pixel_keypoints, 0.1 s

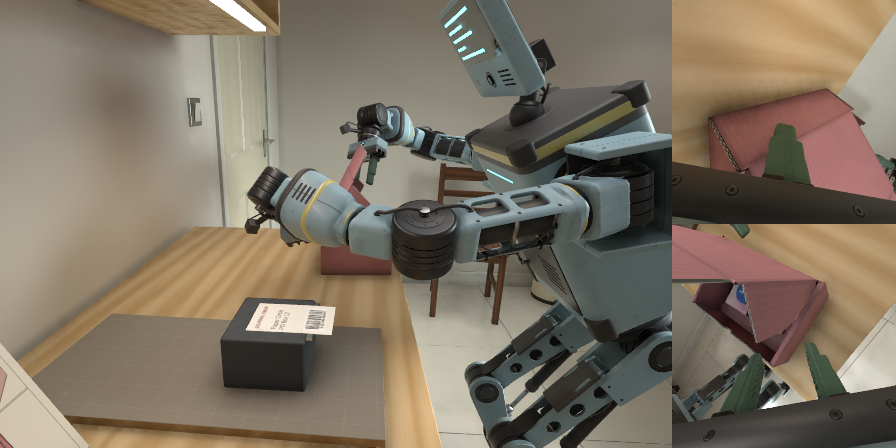R 75 -120 1157, -16 95 -26, -70 7 71, 46. L -60 30 949, 30 44 84, -9 -87 49, 0. Base. Camera 1228, 1 -96 -29

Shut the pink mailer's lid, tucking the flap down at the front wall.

R531371489537428496515431495 L455481543475510538477521538 B500500500
